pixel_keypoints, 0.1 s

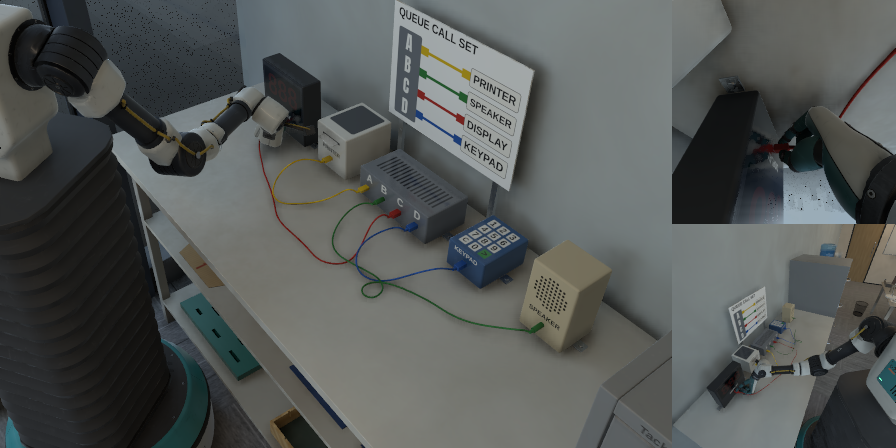R -154 -285 1978, 12 -53 84, -29 79 54, 0, tips 8 42 123, 16 60 127, 6 45 63, -10 43 56, -22 42 51. Base. Camera 1119, 0 -76 -65

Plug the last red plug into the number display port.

R436375501445341500444350500t511524489i506468484m500500501r499500500l501500500 B500500500
